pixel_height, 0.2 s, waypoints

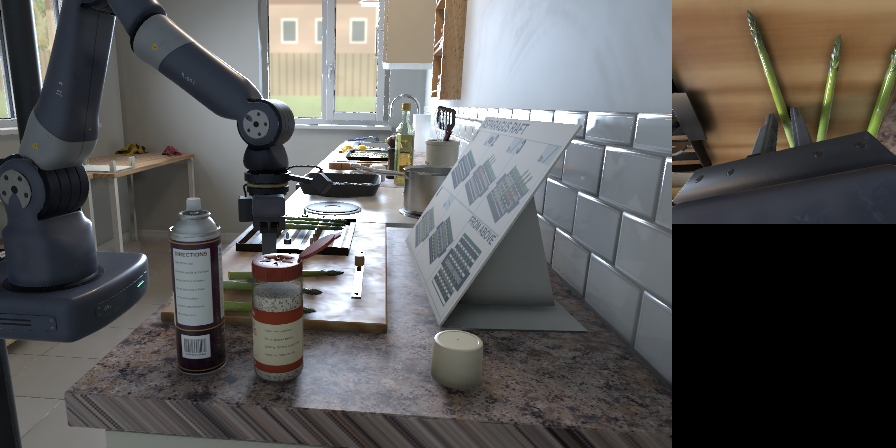R -102 252 752, 0 100 -1, 15 -1 -99, 22. Base. Camera 285, 0 23 97, 100 -1 0

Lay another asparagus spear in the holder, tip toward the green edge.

R269270026500500500500 B500500500
